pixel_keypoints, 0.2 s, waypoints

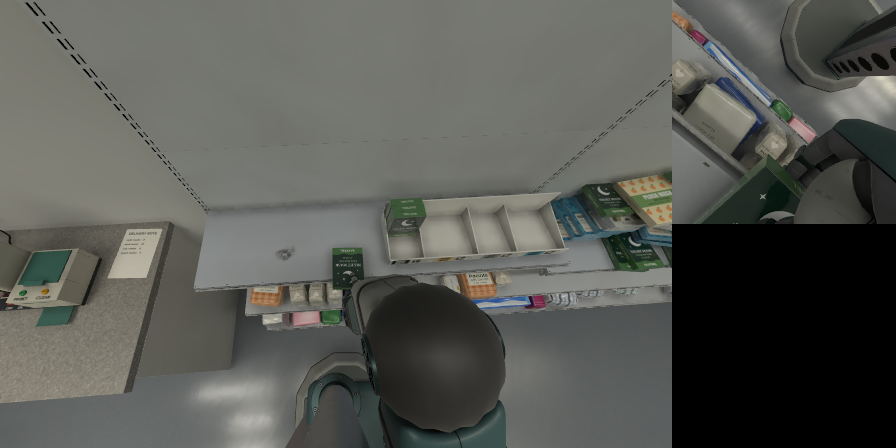R 50 172 775, -8 -55 83, -3 83 55, 19, tips 15 30 124, 21 63 125, 4 65 125. Base. Head 90 62. Camera 890, 0 -47 -88

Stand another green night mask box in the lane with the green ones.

R519626442517576468516585453t503523492i499485495m501491497 B500500500 E499500
